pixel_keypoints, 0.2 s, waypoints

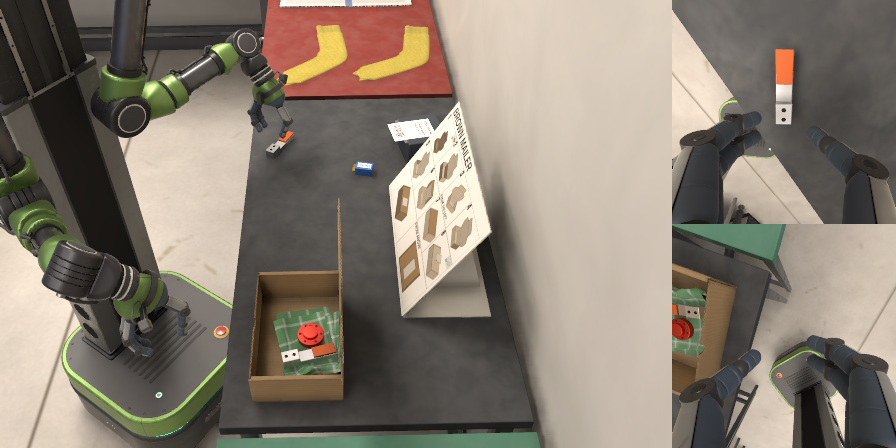R -316 208 1205, 17 74 66, -89 40 -21, 50, tips 0 -34 146, 12 33 147, -12 32 146. L -171 -254 1754, 1 71 71, 84 38 -38, 50, tips 0 34 145, 12 -33 147, -12 -33 147. Base. Camera 1151, -1 -70 -71

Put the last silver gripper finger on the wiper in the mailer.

R304602500346654500309681500t500500500i500500500m500500500 L432311509447373508424360509t500501500i500500500m500499500 B500500500
